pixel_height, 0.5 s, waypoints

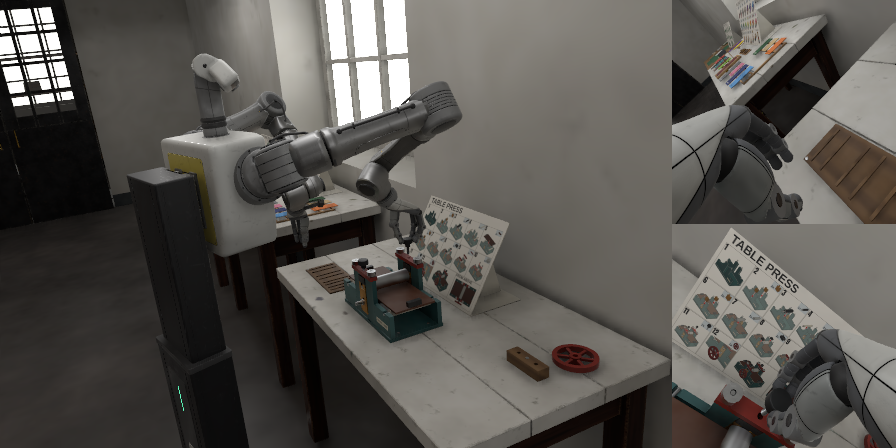R 158 561 1532, 0 100 -1, 92 0 39, 23, tips 15 31 134, 25 70 136, 7 70 135, -11 65 131. L -183 632 1804, 0 100 0, 13 0 -99, 38, tips 14 -24 134, 25 -78 136, 6 -78 136, -11 -78 131. Base. Camera 794, -3 31 95, 99 11 0

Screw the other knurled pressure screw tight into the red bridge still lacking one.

R406238229501500500485t501518495i498488496m500493497r500500500 L304240162500500500501t500500500i500500500m500499499r500499500 B500500500
